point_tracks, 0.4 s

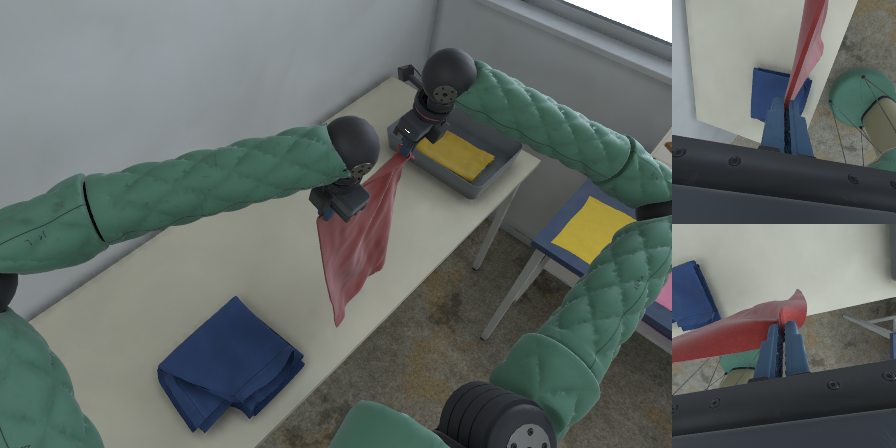R 147 -155 932, -18 42 89, 71 -58 41, 5. L -18 -22 835, -18 42 89, 68 70 -20, 3. Base. Camera 1219, -1 -59 -81
0: (428.1, 109.8, 0.825)
1: (402.9, 150.3, 0.926)
2: (410.8, 144.1, 0.937)
10: (337.2, 177.7, 0.729)
11: (329.5, 215.3, 0.833)
12: (321.1, 206.6, 0.838)
base: (0.000, 0.000, 0.000)

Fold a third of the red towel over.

0: (454.5, 134.8, 0.819)
1: (428.0, 175.0, 0.919)
2: (436.0, 168.1, 0.930)
10: (367.2, 207.8, 0.723)
11: (356.7, 243.2, 0.826)
12: (349.1, 235.6, 0.831)
